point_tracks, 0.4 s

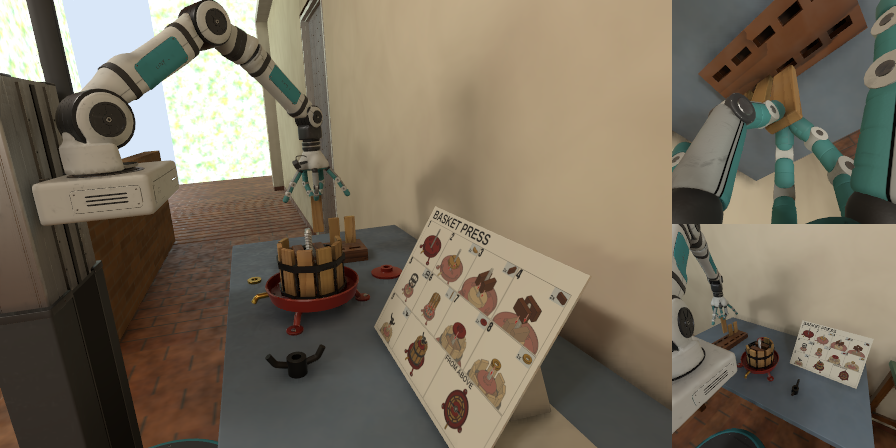R -67 -93 1362, 8 96 26, -16 -25 96, 9, tips 0 -12 146, 100 -32 140, 7 11 145, -7 11 146, -100 -32 139. Base. Camera 470, -7 -96 -26
0: (311.5, 158.5, 1.331)
1: (315.3, 195.7, 1.348)
2: (314.4, 194.1, 1.376)
3: (0.000, -0.012, 0.146)
4: (0.100, -0.032, 0.140)
5: (0.007, 0.011, 0.145)
6: (-0.007, 0.011, 0.146)
7: (-0.100, -0.032, 0.139)
base: (0.000, 0.000, 0.000)

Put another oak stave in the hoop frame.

0: (313.9, 150.9, 1.224)
1: (316.8, 191.2, 1.246)
2: (317.9, 190.0, 1.265)
3: (0.000, -0.001, 0.139)
4: (0.092, -0.030, 0.144)
5: (0.001, 0.002, 0.140)
6: (-0.001, 0.002, 0.140)
7: (-0.093, -0.030, 0.143)
